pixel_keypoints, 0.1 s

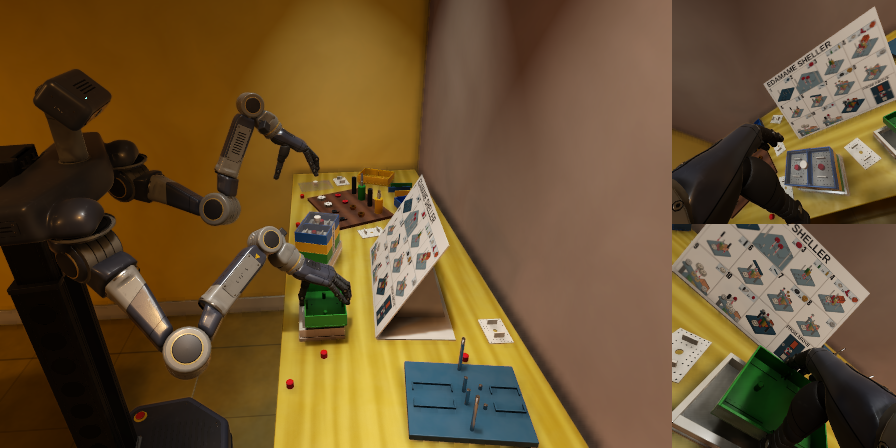R -27 196 1158, 15 87 46, 99 -17 0, 96, tips 14 -14 121, 21 105 125, 4 101 125, -12 102 122, -28 96 107. L -118 -150 1312, 2 89 46, -98 11 -18, 96, tips 15 12 123, 21 -106 124, 4 -106 125, -12 -107 122, -28 -104 102. Base. Camera 795, -2 -89 -46

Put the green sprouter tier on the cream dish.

R481556502468618502508607502t498507501i500490503m500495500r500497500l500501499 L457365500440426500479421500
